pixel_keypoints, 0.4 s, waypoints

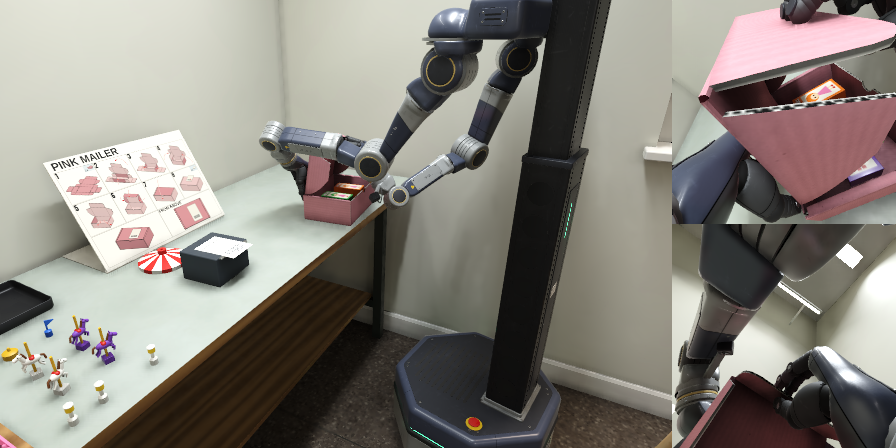R 0 -228 1333, -91 -26 32, 10 -89 -45, 0, tips 14 40 124, 24 55 125, 6 55 125, -10 43 56, -22 42 51. L -90 -99 1402, 17 93 34, -33 38 -87, 52, tips 16 -13 125, 22 -80 125, 4 -80 125, -12 -81 122, -27 -83 109. Base. Camera 1324, -2 -91 -41

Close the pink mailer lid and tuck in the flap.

R536405505499399506499385503t500498500i500502499m500502500r500500500l501499501 L464398500468457503475448497t502500499i499500500m500500500r500500500l500500500 B500500500
